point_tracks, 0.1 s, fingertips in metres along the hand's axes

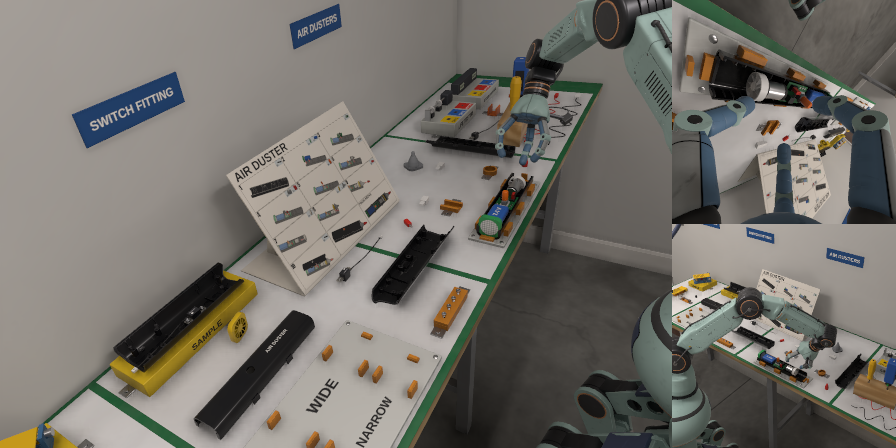R 457 -169 1214, -24 97 3, -51 -10 -86, 70, tips 0 -43 147, 37 22 147, -37 21 147. Base. Camera 1498, -12 -83 -55
0: (531.0, 107.7, 1.210)
1: (522.3, 158.8, 1.252)
2: (515.7, 150.9, 1.175)
3 thumb: (0.000, -0.043, 0.147)
4 index: (0.037, 0.022, 0.147)
5 middle: (-0.037, 0.021, 0.147)
base: (0.000, 0.000, 0.000)

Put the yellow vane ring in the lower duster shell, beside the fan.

0: (526.4, 97.3, 1.176)
1: (519.2, 150.2, 1.219)
2: (510.0, 142.3, 1.144)
4 index: (0.038, 0.022, 0.147)
5 middle: (-0.037, 0.022, 0.147)
base: (0.000, 0.000, 0.001)
